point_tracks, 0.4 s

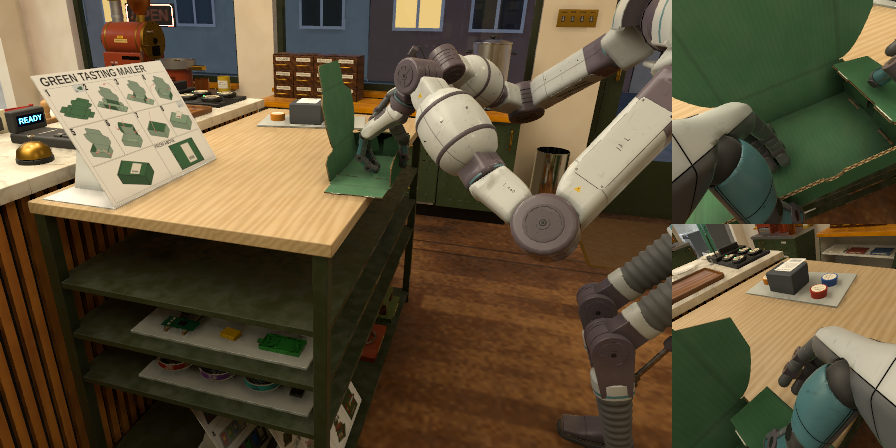R 126 -295 1460, -60 80 0, -26 -19 95, 59, tips 20 15 153, 30 95 155, 6 95 155. L 134 -159 1289, 24 80 54, 95 -6 -32, 50, tips 22 -19 153, 30 -89 155, 7 -89 152. Base. Camera 1240, 1 -92 -39
0: (401.8, 90.7, 1.460)
1: (382.3, 123.3, 1.422)
2: (373.1, 123.2, 1.497)
3: (0.020, 0.015, 0.153)
4: (0.030, 0.095, 0.155)
5: (0.006, 0.095, 0.155)
10: (377.4, 120.2, 1.224)
11: (399.5, 160.9, 1.278)
12: (373.3, 163.7, 1.300)
13: (0.022, -0.019, 0.153)
14: (0.030, -0.089, 0.155)
15: (0.007, -0.089, 0.152)
base: (0.000, 0.000, 0.000)

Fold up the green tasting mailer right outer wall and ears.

0: (400.8, 99.6, 1.492)
1: (381.4, 124.1, 1.428)
2: (371.4, 129.8, 1.502)
3: (0.021, 0.019, 0.152)
4: (0.030, 0.096, 0.155)
5: (0.006, 0.096, 0.155)
10: (376.6, 123.5, 1.227)
11: (399.5, 163.6, 1.280)
12: (373.3, 166.9, 1.303)
13: (0.021, -0.021, 0.153)
15: (0.006, -0.094, 0.155)
